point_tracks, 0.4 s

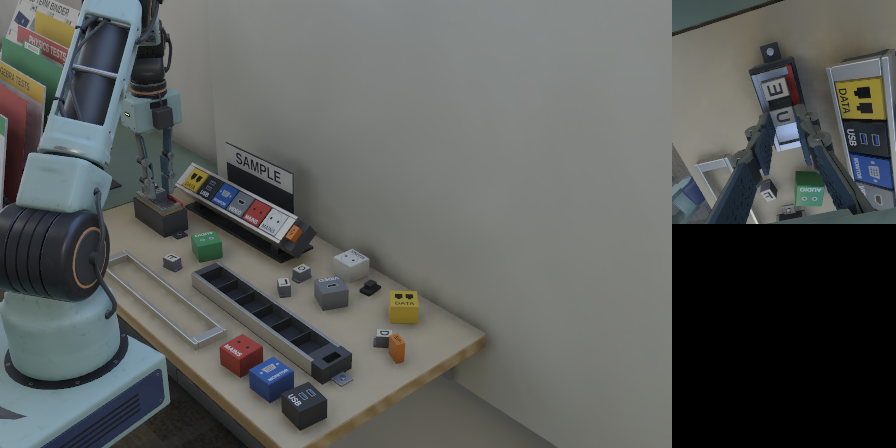R -339 -75 1510, -1 89 46, 75 -30 60, 25. Base. Camera 744, 2 -88 -48
0: (151.6, 124.3, 1.454)
1: (147.1, 186.7, 1.497)
2: (167.7, 180.4, 1.523)
base: (0.000, 0.000, 0.000)

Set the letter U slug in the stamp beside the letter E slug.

0: (148.9, 123.3, 1.461)
1: (150.2, 183.6, 1.511)
2: (159.4, 180.8, 1.523)
